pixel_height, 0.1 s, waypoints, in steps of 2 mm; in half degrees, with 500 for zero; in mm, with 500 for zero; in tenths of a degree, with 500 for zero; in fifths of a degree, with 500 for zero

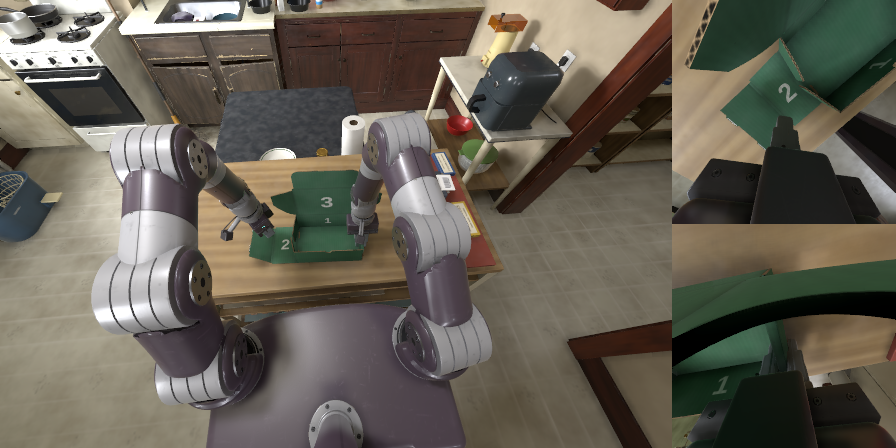R 85 767 409, 3 99 -12, 100 -2 5, 13. L -212 697 404, 15 99 8, 63 -3 -78, 0. Base. Head -6 58. Camera 1714, 0 85 53, 100 0 0

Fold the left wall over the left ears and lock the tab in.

R360241473500500499487 L257232506496468490500 B500500500 E504499
